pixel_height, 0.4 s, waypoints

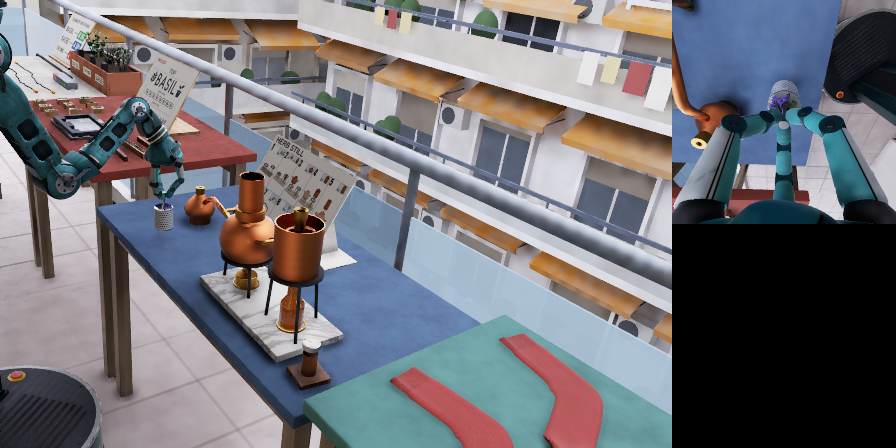R -409 675 1599, 0 100 1, -98 0 -17, 8, tips 0 -12 152, 10 6 152, -12 7 152. Base. Camera 822, 4 41 91, 99 -11 0

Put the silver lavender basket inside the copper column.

R196167249499520500492t500509495i488493493m512493493 B500500500
